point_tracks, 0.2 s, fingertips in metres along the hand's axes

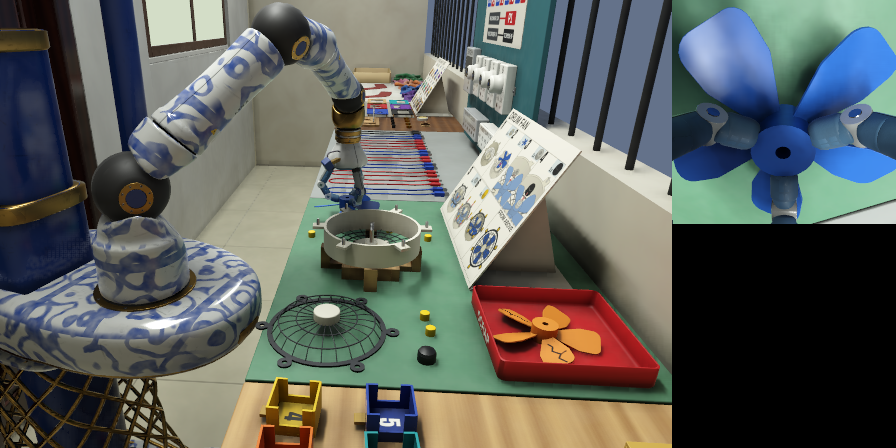R 27 -53 1211, 0 92 38, -48 -33 81, 31, tips 0 -24 132, 21 12 132, -19 11 132. Base. Camera 1256, 1 -93 -38
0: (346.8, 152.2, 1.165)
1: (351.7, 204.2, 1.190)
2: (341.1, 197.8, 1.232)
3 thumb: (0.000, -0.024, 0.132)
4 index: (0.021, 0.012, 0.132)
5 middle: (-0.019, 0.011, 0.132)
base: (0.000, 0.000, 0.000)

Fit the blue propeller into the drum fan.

0: (349.6, 133.5, 1.130)
1: (352.1, 186.8, 1.159)
2: (345.3, 182.4, 1.190)
3 thumb: (0.000, -0.019, 0.129)
4 index: (0.014, 0.007, 0.127)
5 middle: (-0.012, 0.006, 0.128)
